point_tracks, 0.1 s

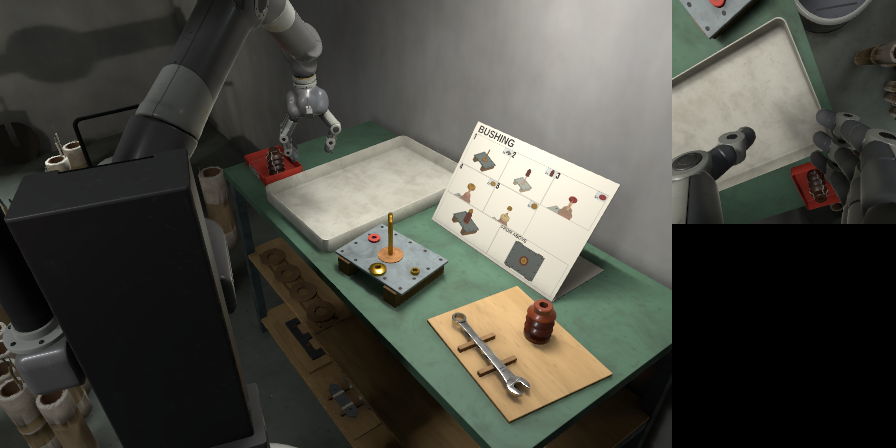R -68 -210 1438, 6 81 58, -100 9 -3, 72, tips 0 -48 175, 30 47 178, 0 47 178, -30 47 178. Base. Camera 885, -6 -81 -58
0: (306.0, 105.0, 1.369)
1: (326.8, 144.8, 1.439)
2: (293.4, 147.8, 1.437)
3: (0.000, -0.048, 0.175)
4: (0.030, 0.047, 0.178)
5: (0.000, 0.047, 0.178)
6: (-0.030, 0.047, 0.178)
base: (0.000, 0.000, 0.000)

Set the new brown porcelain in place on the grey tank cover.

0: (306.5, 105.1, 1.368)
1: (327.3, 145.0, 1.438)
2: (293.7, 147.9, 1.436)
base: (0.000, 0.000, -0.086)
